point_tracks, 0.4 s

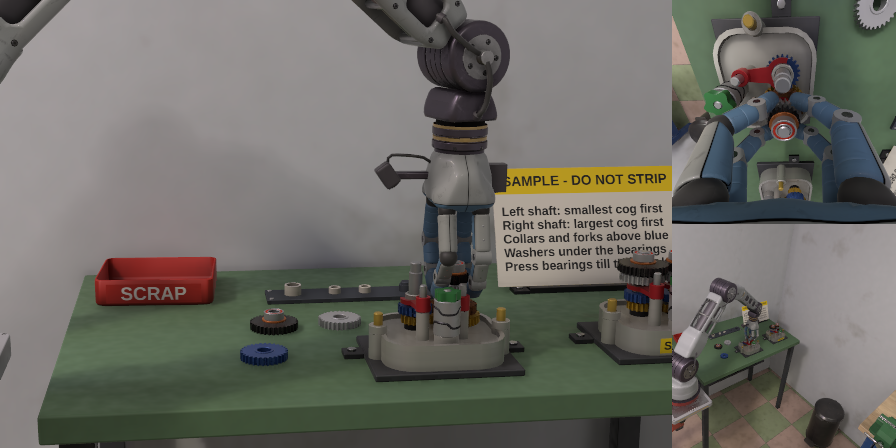R 131 66 1239, -1 98 22, -13 -22 97, 10, tips 20 -12 145, 18 14 146, -18 12 145, -18 -12 145. Camera 406, 0 -98 -21
0: (457.2, 175.6, 1.213)
1: (456.2, 286.1, 1.225)
2: (449.8, 278.8, 1.254)
3: (0.020, -0.012, 0.145)
4: (0.018, 0.014, 0.146)
5: (-0.018, 0.012, 0.145)
6: (-0.018, -0.012, 0.145)

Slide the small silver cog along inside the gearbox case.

0: (456.6, 165.9, 1.211)
1: (454.9, 275.5, 1.227)
2: (450.6, 270.7, 1.246)
3: (0.019, 0.006, 0.136)
4: (0.018, -0.015, 0.130)
5: (-0.018, -0.016, 0.130)
6: (-0.018, 0.013, 0.131)
